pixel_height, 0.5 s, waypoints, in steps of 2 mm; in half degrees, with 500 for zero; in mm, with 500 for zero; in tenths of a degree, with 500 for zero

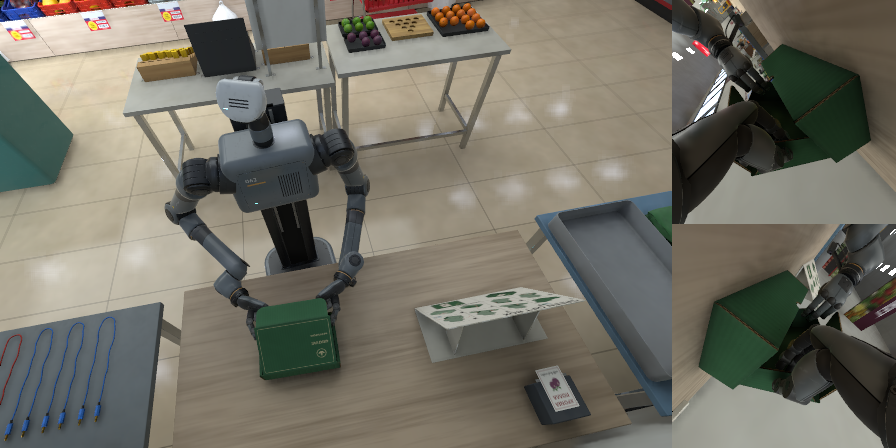R -286 1077 284, 19 0 -98, 98 3 19, 13, tips 17 31 123, 25 61 124, 6 60 124, -13 42 58. L -60 1071 320, 13 1 -99, 99 -3 13, 0, tips 17 -42 122, 24 -55 125, 6 -54 123, -14 -43 56. Base. Camera 1975, -3 83 55, 100 4 0

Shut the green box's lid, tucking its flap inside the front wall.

R260334449500500500518t500491500i501509500m500510500r500498508 L329322451501500500500t505472486i498520491m500511494r500500500 B500500500
